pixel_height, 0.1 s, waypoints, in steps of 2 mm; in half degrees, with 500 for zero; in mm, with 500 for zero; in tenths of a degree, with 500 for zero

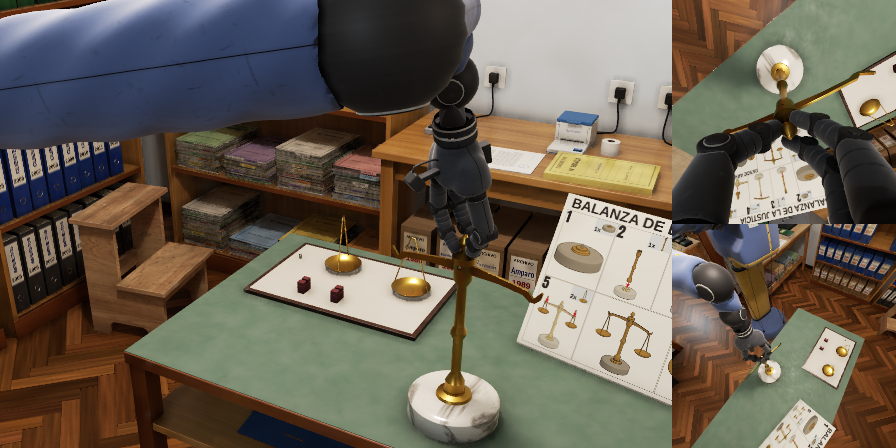R 196 500 1032, 19 97 17, -41 -8 91, 2, tips 0 -12 175, 15 16 177, -15 8 176. Base. Camera 1670, 0 41 91, 100 0 0

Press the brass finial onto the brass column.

R468245582501500499498t500526486i500476490m500482491 B500500500
